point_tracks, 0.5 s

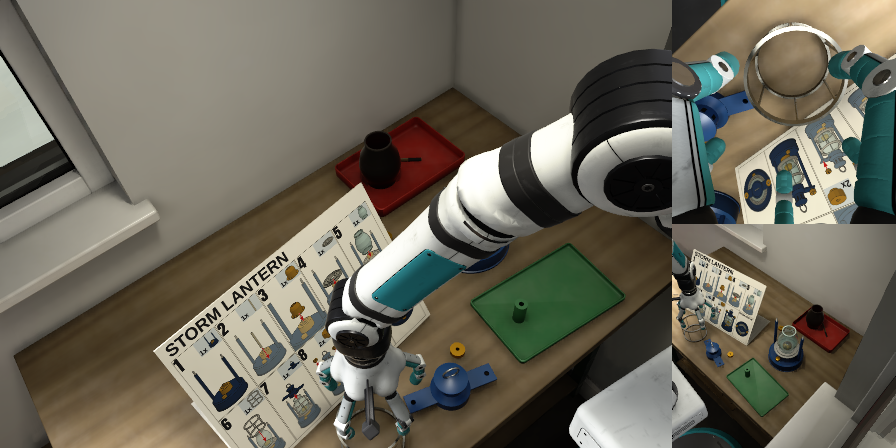R 58 260 985, 12 61 79, -60 -59 55, 119, tips 0 -68 146, 64 -21 147, 40 55 147, -40 55 147, -64 -21 147. Base. Camera 1065, -12 -61 -78
0: (365.9, 358.2, 0.891)
1: (402.5, 427.4, 0.947)
2: (344.9, 360.8, 1.023)
3: (0.000, -0.068, 0.146)
4: (0.064, -0.021, 0.147)
5: (0.040, 0.055, 0.147)
6: (-0.040, 0.055, 0.147)
7: (-0.064, -0.021, 0.147)
base: (0.000, 0.000, 0.000)

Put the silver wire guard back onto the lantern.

0: (359.8, 380.8, 0.896)
1: (396.1, 448.9, 0.952)
2: (339.0, 380.9, 1.029)
4: (0.065, -0.021, 0.147)
7: (-0.065, -0.021, 0.147)
